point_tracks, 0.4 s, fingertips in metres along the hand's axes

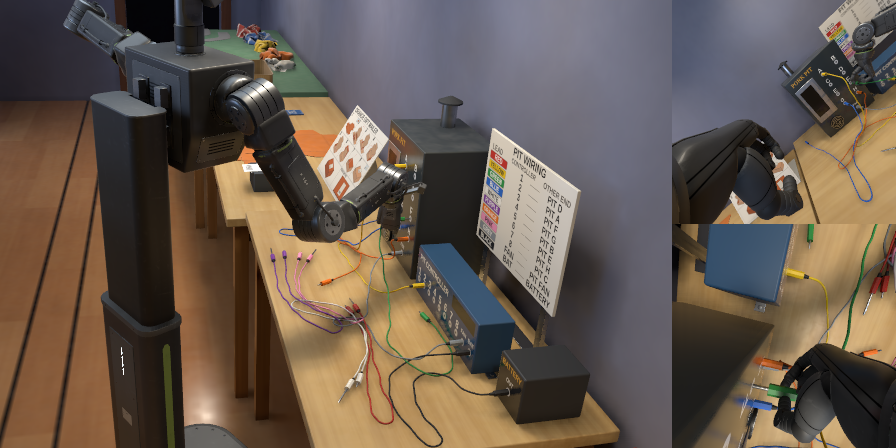R 173 -11 2027, 22 4 97, -19 98 0, 1, tips 10 29 90, 15 47 92, 6 38 52, -9 36 47, -18 35 43. L -285 -298 2136, 28 84 47, -93 35 -7, 13, tips 14 -22 90, 14 -58 92, 5 -37 62, -8 -34 55, -18 -33 50. Base. Camera 994, 5 -91 -42
0: (390.8, 216.9, 1.910)
1: (397.8, 215.4, 2.027)
2: (396.3, 222.8, 2.027)
3 thumb: (0.010, 0.029, 0.090)
4 index: (0.015, 0.047, 0.092)
5 middle: (0.006, 0.038, 0.052)
6 ring: (-0.009, 0.036, 0.047)
7 little: (-0.018, 0.035, 0.043)
10: (223.6, 83.3, 2.079)
11: (232.6, 123.2, 2.135)
12: (243.2, 119.3, 2.137)
13 thumb: (0.014, -0.022, 0.090)
14 index: (0.014, -0.058, 0.092)
15 middle: (0.005, -0.037, 0.062)
16 ring: (-0.008, -0.034, 0.055)
17 little: (-0.018, -0.033, 0.050)
base: (0.000, 0.000, 0.000)

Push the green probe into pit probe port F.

0: (393.8, 228.4, 1.914)
1: (400.6, 214.3, 2.025)
2: (398.5, 220.9, 2.030)
3 thumb: (0.016, 0.046, 0.081)
4 index: (0.019, 0.030, 0.081)
7 little: (-0.018, 0.035, 0.044)
10: (224.3, 83.3, 2.079)
11: (233.2, 123.2, 2.134)
12: (243.9, 119.4, 2.137)
13 thumb: (0.014, -0.021, 0.090)
15 middle: (0.005, -0.036, 0.062)
